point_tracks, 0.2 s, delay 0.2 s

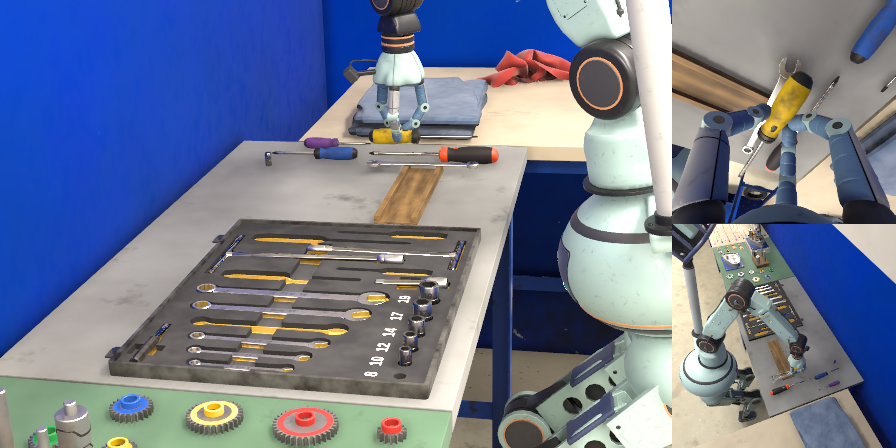R 118 -171 2051, 5 93 35, 26 -35 90, 17, tips 0 -25 146, 6 11 141, -6 11 141. Base. Camera 1423, -5 -94 -34
0: (397.4, 65.3, 2.009)
1: (397.1, 132.6, 2.035)
2: (401.2, 126.9, 2.068)
3: (0.000, -0.025, 0.146)
4: (0.006, 0.011, 0.141)
5: (-0.006, 0.011, 0.141)
base: (0.000, 0.000, 0.000)

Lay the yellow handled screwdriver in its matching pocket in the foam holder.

0: (372.2, 80.2, 1.907)
1: (373.0, 149.7, 1.939)
2: (375.8, 146.0, 1.959)
3: (0.000, 0.002, 0.133)
4: (-0.001, -0.009, 0.132)
5: (0.001, -0.009, 0.132)
